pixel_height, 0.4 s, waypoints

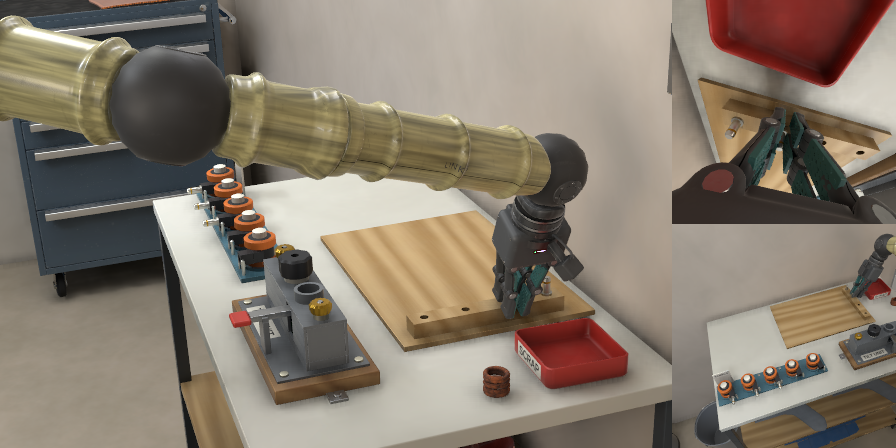R 202 637 1282, -13 91 40, -96 -1 -28, 10. Camera 686, -2 38 93, 100 6 0

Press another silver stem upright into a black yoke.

R511277073500500500490
